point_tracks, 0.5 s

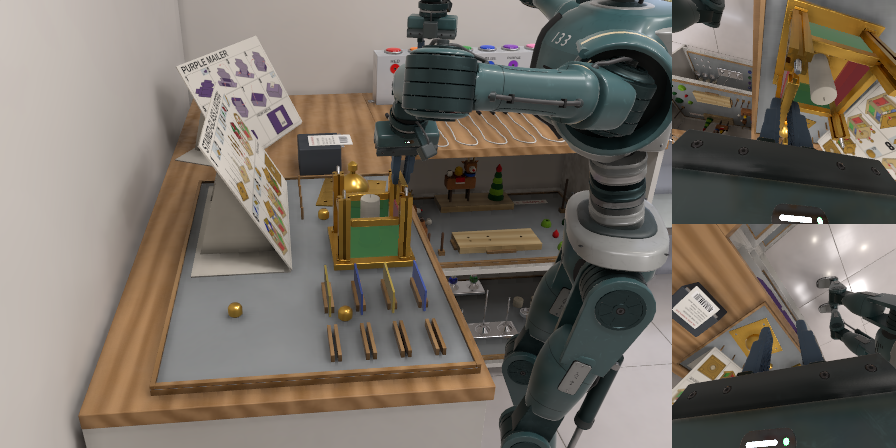R 224 -373 1536, 1 89 46, 97 11 -23, 32. L 125 -92 1241, -3 68 73, -100 5 -8, 11. Base. Camera 665, -1 -89 -46
0: (431.9, 15.1, 1.481)
1: (417.9, 66.5, 1.542)
2: (439.6, 67.7, 1.530)
10: (406.5, 126.5, 1.153)
11: (392.0, 175.8, 1.239)
12: (407.7, 175.2, 1.242)
base: (0.000, 0.000, 0.000)

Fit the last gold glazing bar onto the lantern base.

0: (432.1, 15.0, 1.481)
1: (418.1, 66.4, 1.542)
2: (439.7, 67.7, 1.530)
10: (406.8, 128.7, 1.155)
11: (394.9, 177.7, 1.242)
12: (405.1, 177.2, 1.244)
